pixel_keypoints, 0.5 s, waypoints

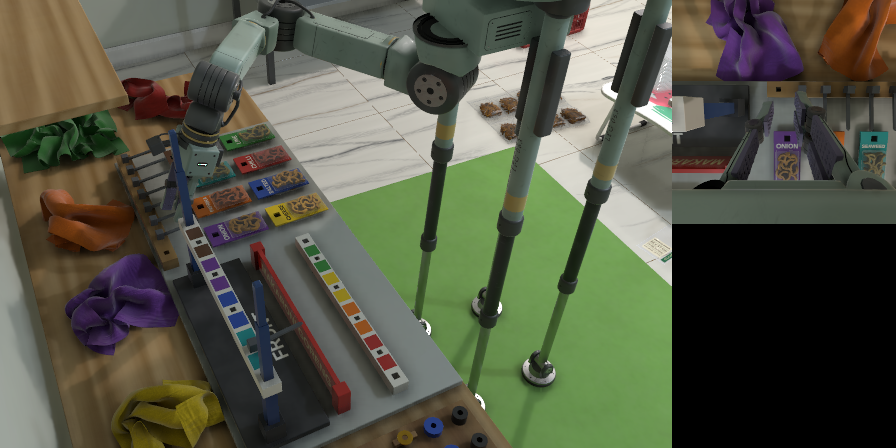R -287 -31 1287, -35 79 50, -44 -61 66, 26. Base. Camera 1742, 0 -73 -68

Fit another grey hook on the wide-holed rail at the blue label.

R339406529327498527319475527 B500500500
